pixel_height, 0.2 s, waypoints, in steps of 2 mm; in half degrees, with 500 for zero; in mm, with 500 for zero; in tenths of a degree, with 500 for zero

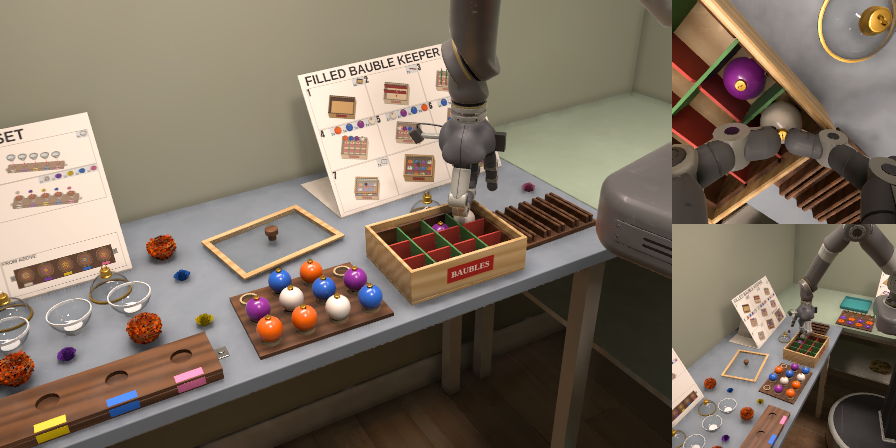R 199 586 1072, 0 100 1, 37 0 93, 2, tips 0 -15 158, 30 106 171, 0 11 161, -30 106 171. Base. Camera 1455, -3 49 87, 100 7 0

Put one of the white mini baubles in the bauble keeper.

R464206434500500500507t500496500i500501500m500504500r500500500 B500500500
